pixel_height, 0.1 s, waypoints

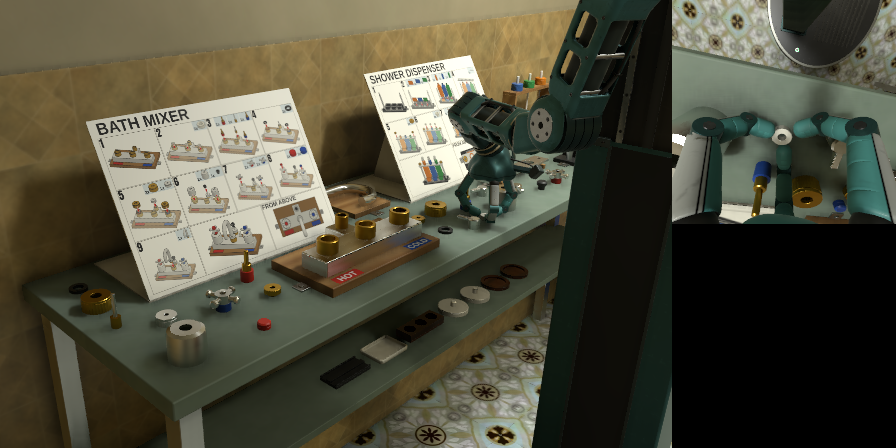R 321 525 1316, -1 100 0, -89 -1 -46, 25, tips 0 -20 136, 18 10 136, -19 11 136. Base. Camera 526, 0 38 92, 100 -1 0

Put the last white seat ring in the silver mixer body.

R485218001500499500492t500503500i496498500m504498500 B500500500
